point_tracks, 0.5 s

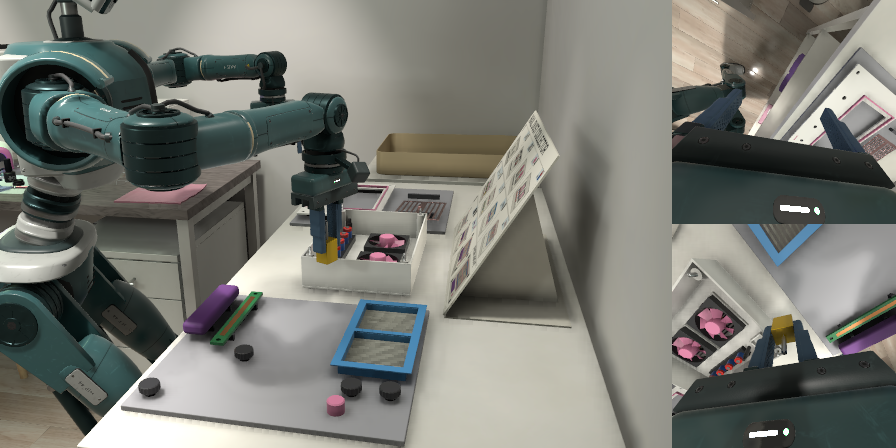R -15 29 1029, 2 95 32, -62 26 -74, 27. L -153 -189 1599, 2 95 31, 99 -5 9, 110. Base. Camera 462, -2 -95 -32
0: (323.6, 169.3, 0.991)
1: (334.8, 237.1, 1.047)
2: (316.5, 245.3, 1.012)
10: (271.9, 100.3, 1.562)
11: (300.2, 147.2, 1.605)
12: (248.6, 149.3, 1.594)
base: (0.000, 0.000, 0.000)

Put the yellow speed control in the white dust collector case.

0: (323.9, 158.7, 1.063)
1: (327.8, 224.4, 1.111)
2: (324.0, 228.1, 1.093)
